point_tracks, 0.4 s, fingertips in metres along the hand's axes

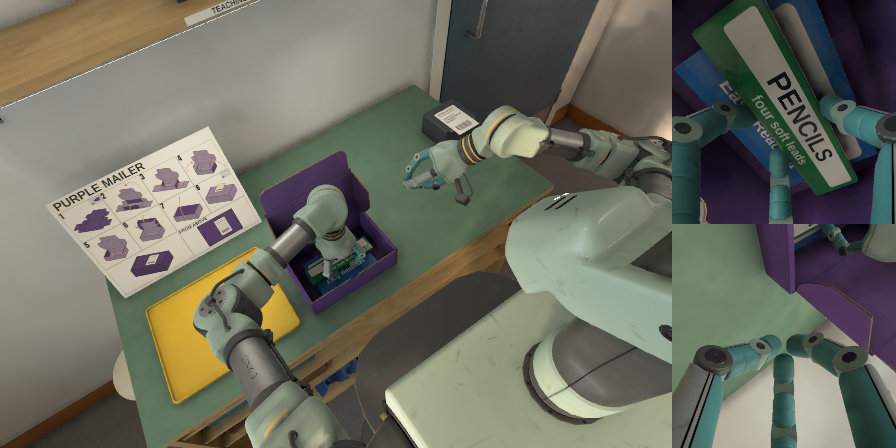R 175 -100 854, -60 30 74, -76 -49 -42, 6, tips 0 -11 147, 10 5 147, -10 5 147. L 11 98 931, 13 56 82, -52 -67 53, 52, tips 0 40 147, 25 -19 145, -25 -19 145. Base. Camera 1670, -13 -56 -82
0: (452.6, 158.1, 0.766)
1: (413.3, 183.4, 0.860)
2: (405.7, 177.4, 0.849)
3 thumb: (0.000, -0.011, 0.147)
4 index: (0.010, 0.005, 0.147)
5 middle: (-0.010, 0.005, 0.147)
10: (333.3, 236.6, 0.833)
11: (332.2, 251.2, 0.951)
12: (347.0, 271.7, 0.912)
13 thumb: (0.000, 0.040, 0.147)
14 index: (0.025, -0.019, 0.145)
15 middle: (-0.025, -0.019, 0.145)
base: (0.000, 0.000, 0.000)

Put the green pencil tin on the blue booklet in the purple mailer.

0: (452.6, 158.1, 0.766)
1: (413.4, 183.4, 0.860)
2: (405.7, 177.3, 0.849)
3 thumb: (0.000, -0.011, 0.146)
5 middle: (-0.010, 0.006, 0.147)
10: (333.4, 236.5, 0.833)
11: (331.5, 250.3, 0.952)
12: (347.7, 272.6, 0.910)
13 thumb: (0.000, 0.044, 0.147)
14 index: (0.029, -0.021, 0.145)
15 middle: (-0.028, -0.021, 0.145)
